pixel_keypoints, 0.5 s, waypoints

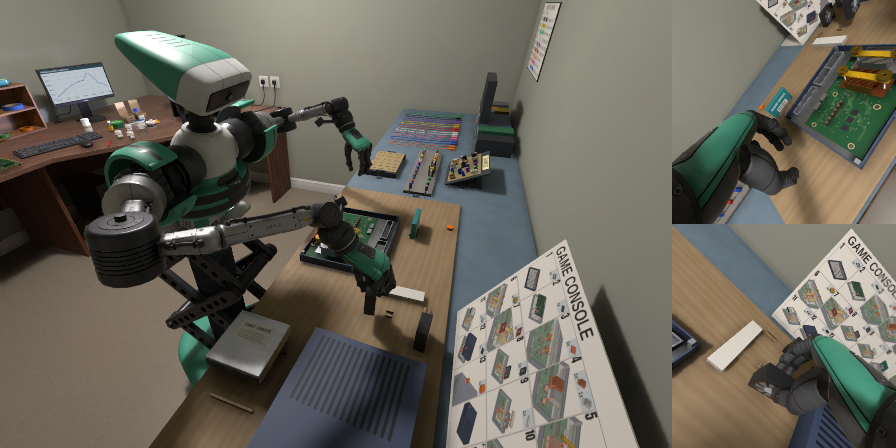R 81 146 754, 1 83 56, 98 9 -17, 20, tips 15 30 124, 24 65 125, 6 65 125, -10 41 57, -21 40 52. L 71 -189 1151, 2 83 56, -71 -38 59, 32, tips 15 -23 124, 24 -70 125, 6 -70 125, -10 -40 66, -21 -39 60. Base. Camera 644, -1 -83 -55

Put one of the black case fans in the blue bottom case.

R544486589533542588543545590t502517495i499491497m500491497r499502498l500502498 L520367500513414503526422497t500500500i500499500m500500500r500500500l500500499 B500500500
